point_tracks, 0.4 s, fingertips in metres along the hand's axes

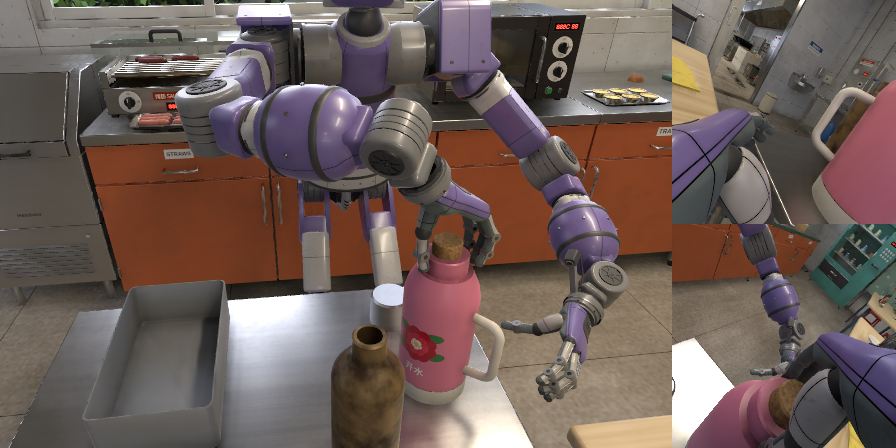R 157 46 690, 1 87 49, 91 -21 37, 60, tips 15 9 125, 21 84 126, 4 84 126, -13 82 121. L 300 214 802, -91 39 12, -3 -38 93, 96, tips 15 31 112, 21 -123 112, 4 -124 113, -13 -125 110. Base. Camera 633, 0 -86 -50
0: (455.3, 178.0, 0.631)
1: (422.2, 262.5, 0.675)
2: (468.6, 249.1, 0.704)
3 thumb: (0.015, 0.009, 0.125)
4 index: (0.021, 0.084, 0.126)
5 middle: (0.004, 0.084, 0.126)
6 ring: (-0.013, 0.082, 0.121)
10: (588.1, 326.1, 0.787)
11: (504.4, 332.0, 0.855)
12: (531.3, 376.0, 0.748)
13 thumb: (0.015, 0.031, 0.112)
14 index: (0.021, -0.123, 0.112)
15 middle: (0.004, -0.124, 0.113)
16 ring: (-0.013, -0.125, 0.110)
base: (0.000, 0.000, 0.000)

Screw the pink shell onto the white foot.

0: (454.6, 181.5, 0.634)
1: (425.5, 262.8, 0.683)
2: (464.4, 254.6, 0.701)
3 thumb: (0.016, 0.022, 0.124)
4 index: (0.021, 0.078, 0.125)
5 middle: (0.005, 0.079, 0.125)
6 ring: (-0.013, 0.077, 0.122)
10: (588.1, 326.1, 0.787)
11: (504.4, 331.9, 0.855)
12: (531.3, 375.9, 0.748)
13 thumb: (0.015, 0.031, 0.111)
14 index: (0.021, -0.123, 0.113)
